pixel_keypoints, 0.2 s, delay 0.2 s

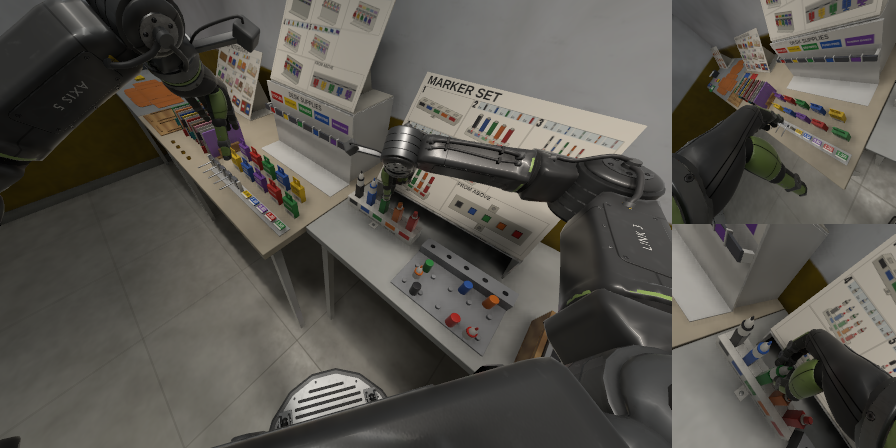R 143 -89 622, 1 65 76, 34 -72 60, 13, tips 14 32 124, 24 60 125, 6 59 125, -10 43 56, -22 41 51. L -211 -171 444, 0 66 75, 22 74 -64, 96, tips 15 12 123, 21 -106 124, 4 -106 125, -13 -107 122, -28 -104 102. Base. Camera 523, 0 -66 -75

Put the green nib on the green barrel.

R557394503547453512553450487t502515495i499494498m500493497r500500500l500500500 L366263500 B500500500
